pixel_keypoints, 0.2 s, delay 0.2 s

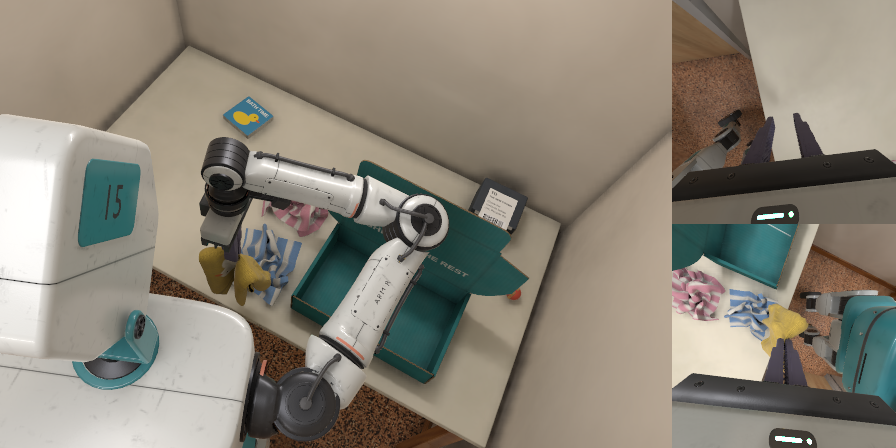R -192 52 974, -13 54 83, -25 79 -55, 3. L -487 -23 1189, -6 40 91, 48 -79 38, 35. Base. Camera 1179, 11 -47 -88

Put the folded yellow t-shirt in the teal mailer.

R394488500398535498395546502 L267447500 B500500489
